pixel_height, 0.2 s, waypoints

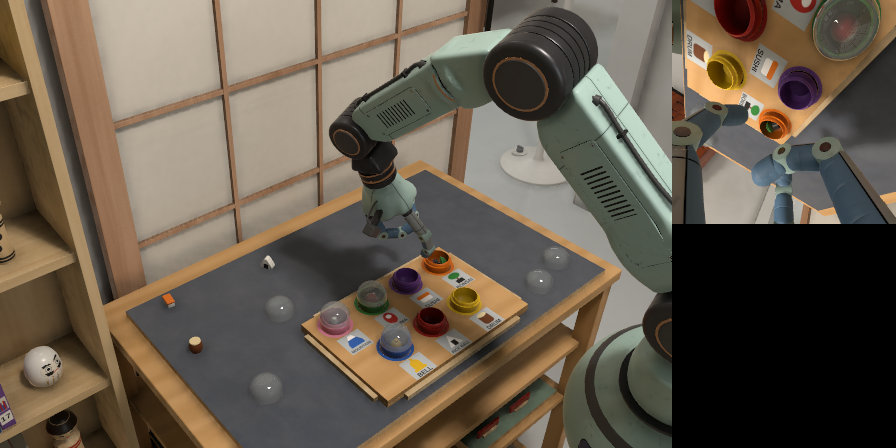R 126 746 987, 35 93 6, -60 18 78, 56, tips 0 -45 145, -16 -9 110, -39 22 147. Base. Camera 861, 0 58 81, 100 0 0

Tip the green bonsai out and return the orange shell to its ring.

R410239115501517494501t500500500i500500500m500500500
